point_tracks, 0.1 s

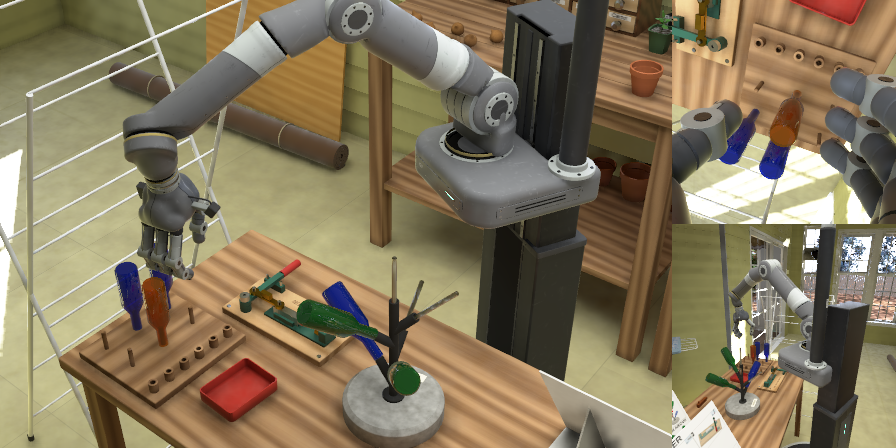R -284 49 1791, 10 69 72, -45 67 -58, 62, tips 0 -44 176, 30 41 178, 0 42 178, -30 42 178. Base. Camera 1388, -3 -82 -58
0: (170.2, 204.2, 1.704)
1: (196.3, 234.1, 1.815)
2: (172.6, 264.3, 1.766)
3: (0.000, -0.044, 0.176)
4: (0.030, 0.041, 0.178)
5: (0.000, 0.042, 0.178)
6: (-0.030, 0.042, 0.178)
base: (0.000, 0.000, 0.000)

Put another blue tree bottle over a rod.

0: (159.4, 203.8, 1.739)
1: (182.0, 233.9, 1.850)
2: (154.3, 260.8, 1.803)
3: (0.000, -0.043, 0.176)
5: (0.000, 0.042, 0.177)
